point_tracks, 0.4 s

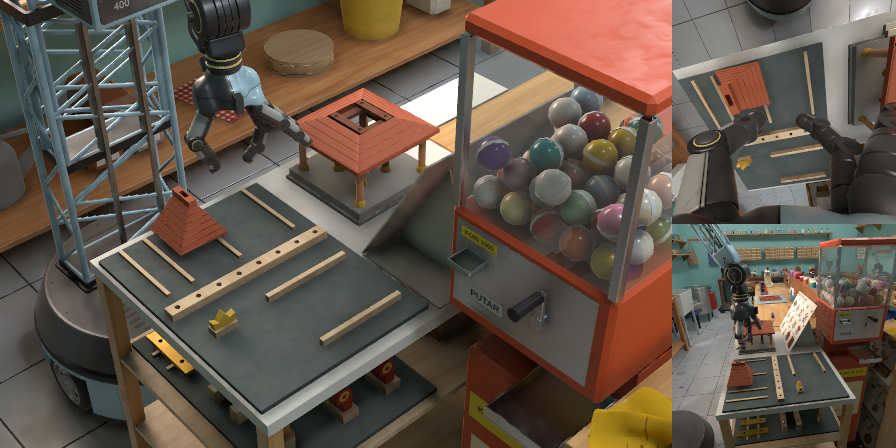R -178 -119 1831, 2 79 62, 91 -27 32, 39, tips 0 -36 176, 30 124 158, 0 27 178, -30 124 157. Camera 2041, -2 -79 -62
0: (226.3, 94.8, 1.756)
1: (216.0, 158.7, 1.821)
2: (248.2, 150.1, 1.840)
3: (0.000, -0.036, 0.176)
4: (0.030, 0.124, 0.158)
5: (0.000, 0.027, 0.178)
6: (-0.030, 0.124, 0.157)

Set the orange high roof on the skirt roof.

0: (186.5, 110.3, 1.747)
1: (184.5, 174.1, 1.813)
2: (210.3, 161.5, 1.836)
3: (0.000, -0.030, 0.176)
4: (0.030, 0.125, 0.157)
5: (0.000, 0.025, 0.178)
6: (-0.030, 0.125, 0.157)
